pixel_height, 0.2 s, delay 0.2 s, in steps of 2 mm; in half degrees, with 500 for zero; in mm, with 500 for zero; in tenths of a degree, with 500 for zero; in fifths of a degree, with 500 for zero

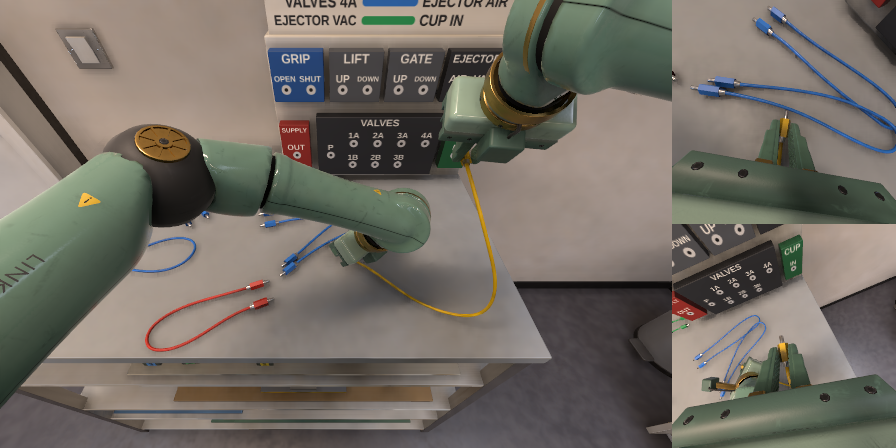R 179 205 332, 10 82 57, 98 0 -18, 13. L 10 449 367, -40 81 43, 73 0 69, 13. Base. Head 0 46. Camera 1286, 0 72 69, 100 0 0

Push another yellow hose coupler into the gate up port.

R463154539500497500487 L336239429500512500487 B500500500 E500500
